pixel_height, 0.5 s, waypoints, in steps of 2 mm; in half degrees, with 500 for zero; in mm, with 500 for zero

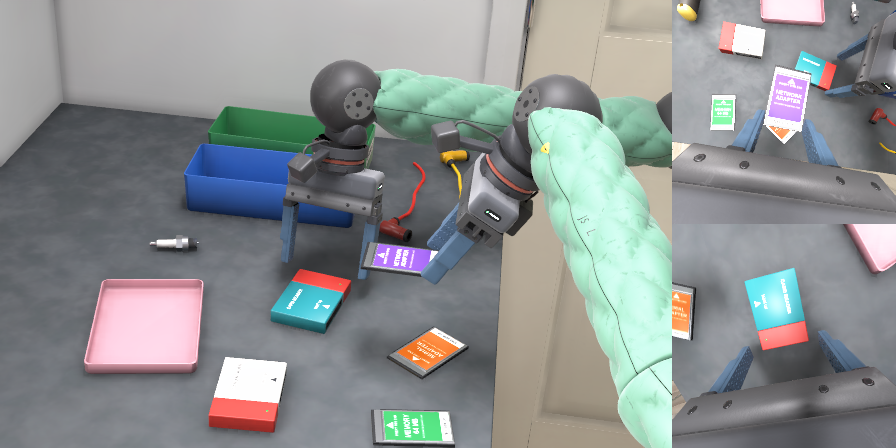R 18 730 1142, -8 97 -24, -94 0 33, 91. L 138 631 1003, -49 87 10, 18 -1 98, 53. Camera 1570, 2 51 86, 100 -4 0

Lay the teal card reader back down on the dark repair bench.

R322278408500500500500 L436255469500500500490
